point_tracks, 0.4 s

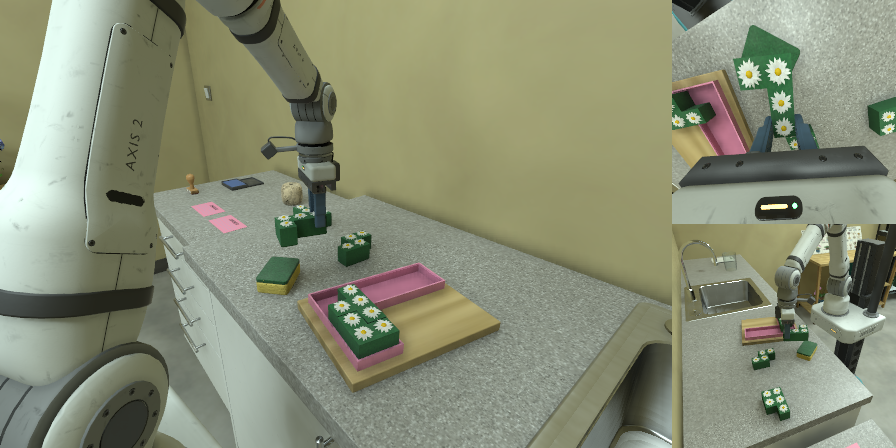R -38 -13 726, 1 92 40, -32 -38 87, 29. Camera 401, -1 -92 -40
0: (314.4, 158.9, 0.678)
1: (319.8, 221.1, 0.705)
2: (313.3, 212.5, 0.747)

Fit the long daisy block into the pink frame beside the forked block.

0: (342.5, 170.2, 0.599)
1: (348.3, 239.1, 0.629)
2: (337.6, 229.6, 0.666)
